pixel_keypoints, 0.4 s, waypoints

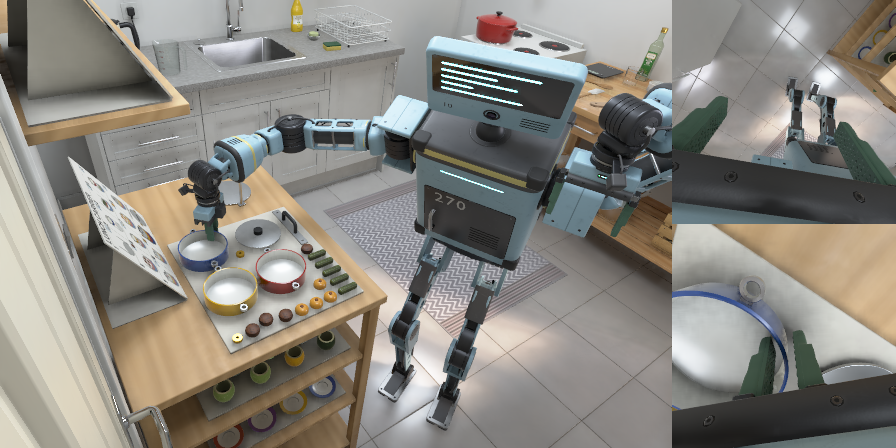R -373 30 1442, -6 79 62, 20 -60 78, 20. L 481 -12 930, -6 79 61, -85 -37 39, 110. Base. Camera 970, 6 -79 -62

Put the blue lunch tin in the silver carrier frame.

R372465500375516505378510495 L769410500710472500779508500 B500500500
